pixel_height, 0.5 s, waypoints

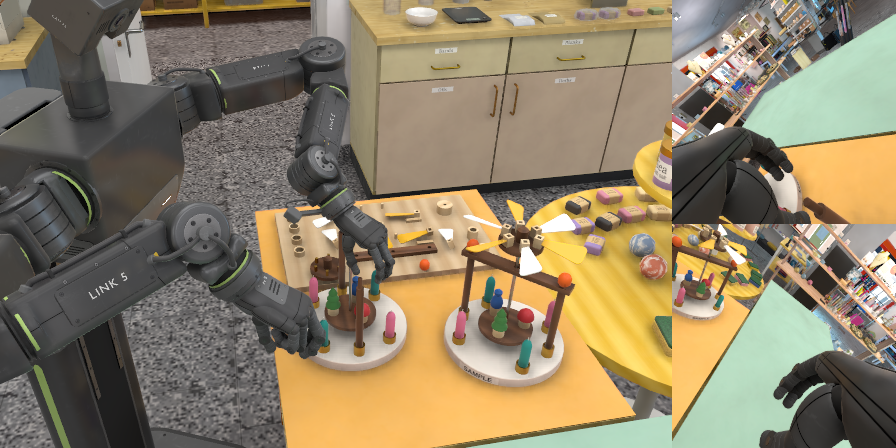R -64 575 586, 0 100 0, 100 0 -9, 30, tips 12 18 104, 20 61 105, 6 60 105, -8 34 55, -18 33 50. L 52 694 885, 14 98 -10, -80 17 58, 38, tips 13 -14 104, 20 -64 105, 6 -65 106, -9 -34 56, -18 -33 50. Base. Camera 909, 0 56 83, 100 1 0

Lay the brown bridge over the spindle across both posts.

R287344334500500500501t500500500i500499500m500500500r500500499l501500499 L410252149507542506501t500500500r500500499l500500500 B500500500
